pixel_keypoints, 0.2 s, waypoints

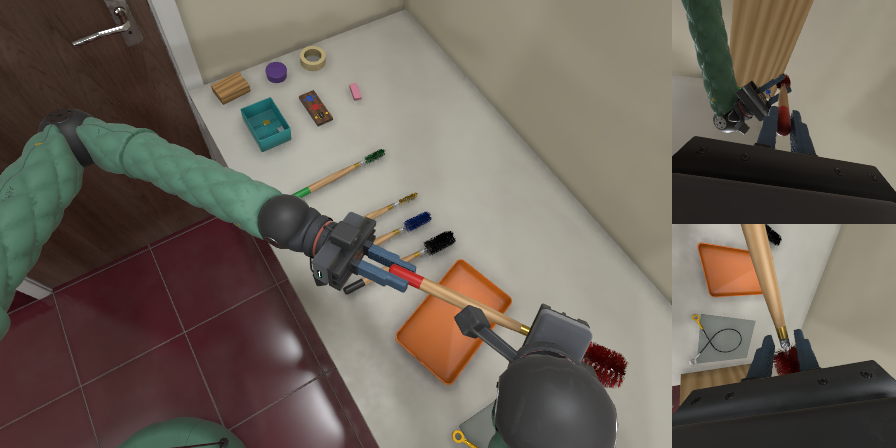R 256 143 522, 40 -4 91, 33 -93 -18, 28. L 96 75 595, 85 38 -37, 52 -68 52, 17. Camera 927, 4 -42 -91

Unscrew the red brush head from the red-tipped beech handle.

R706720497694694497709644498 L495527498569570490563585506
